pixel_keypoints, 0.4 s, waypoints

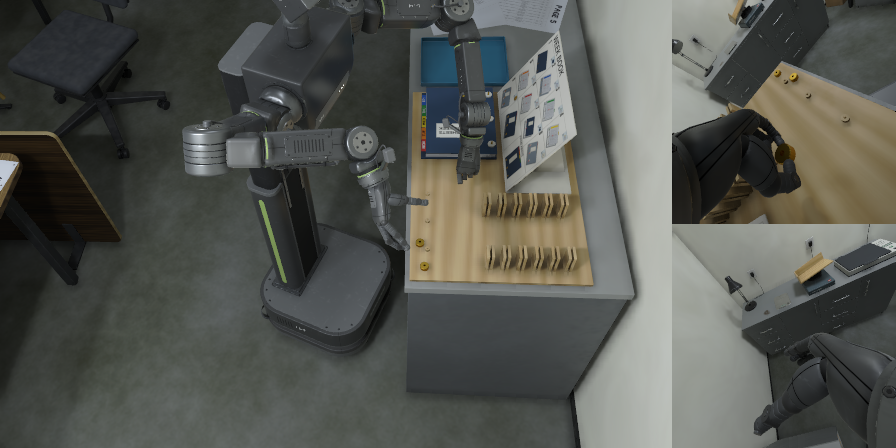R 160 1 1331, 87 41 27, -41 91 -8, 81, tips 13 -10 103, 18 89 104, 3 90 105, -11 90 102, -24 88 86. L 371 -143 1915, 13 42 90, 21 -90 39, 12, tips 15 -22 91, 14 -55 92, 5 -38 52, -9 -35 47, -18 -35 43. Base. Camera 1624, -8 -56 -82

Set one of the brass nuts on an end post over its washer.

R527462500 L644326539640356536641364538t500494497i501508497m500500500r500500500l500500500 B500500500
